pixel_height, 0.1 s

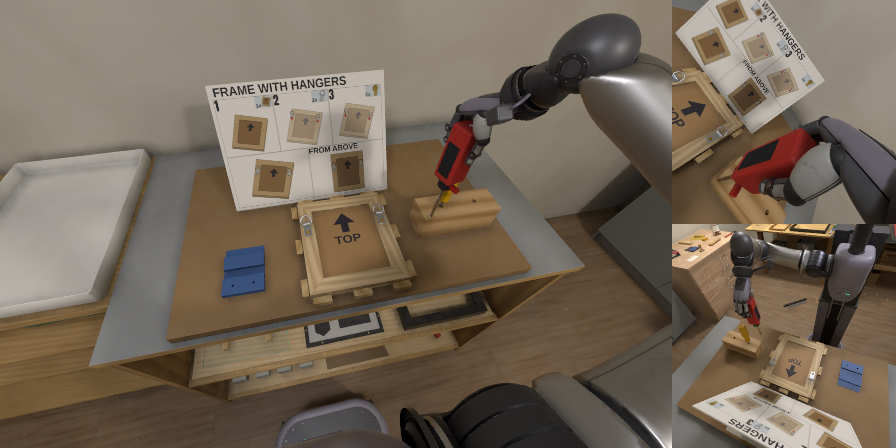R 212 291 389, -3 100 -4, -33 2 94, 36, tips 9 14 104, 16 62 105, 2 63 105, -11 58 103. Base. Head -12 52. Camera 578, 0 79 62, 100 0 0

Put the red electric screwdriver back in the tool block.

R495147289499518500484t502538485i500479493m501484494r503493498 B500500500
